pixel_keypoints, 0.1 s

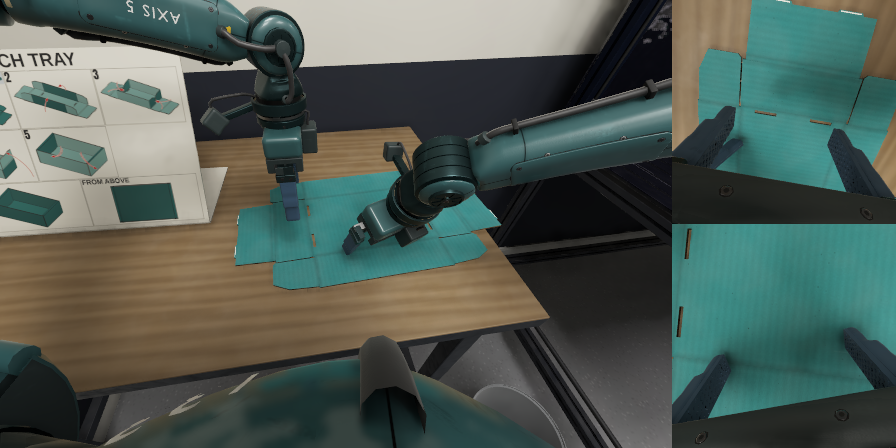R 74 20 483, -20 36 91, 88 -34 34, 110. L -72 -50 445, 1 74 68, -12 -67 73, 90. Base. Head 8 46. Camera 1178, 0 -70 -72

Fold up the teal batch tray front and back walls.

R572486477511546484572508481 L446345500 B500500500
